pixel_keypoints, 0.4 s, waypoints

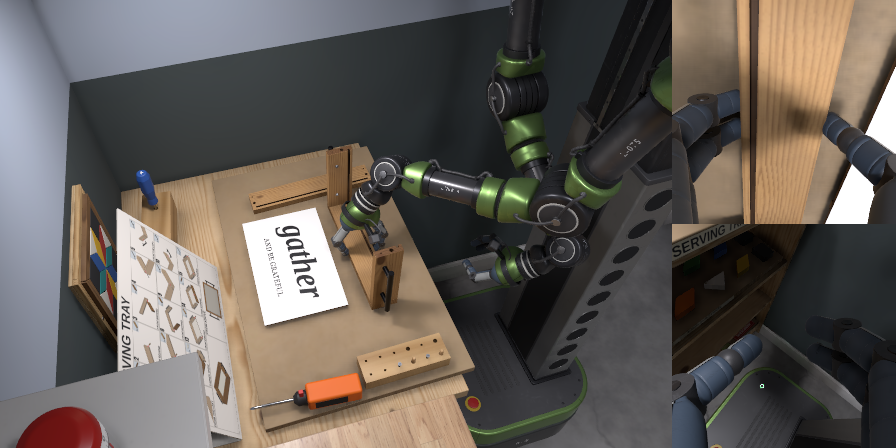R 325 73 1333, -49 -17 86, 55 -82 15, 32, tips 0 -25 145, 12 24 146, -12 24 147. L 56 54 1331, 2 64 77, -95 26 -18, 53, tips 0 35 144, 12 -36 147, -12 -35 146. Base. Camera 1951, -3 -64 -77

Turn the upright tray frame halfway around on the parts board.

R674562500629560500642529500t500499500i500500500m500501500 L523476491513536489532518495t500461483i500533490m500533490 B500500500
